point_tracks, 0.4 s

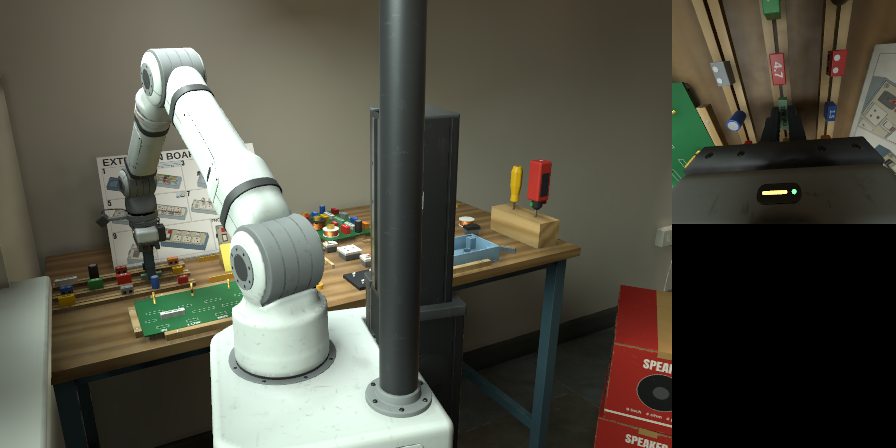R -445 116 1348, 3 95 31, -43 -27 86, 11. Base. Camera 544, -2 -95 -31
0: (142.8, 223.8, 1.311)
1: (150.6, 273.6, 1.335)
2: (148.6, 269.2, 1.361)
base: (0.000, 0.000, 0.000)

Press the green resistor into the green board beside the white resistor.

0: (141.8, 216.0, 1.305)
1: (149.3, 265.4, 1.333)
2: (148.1, 262.6, 1.351)
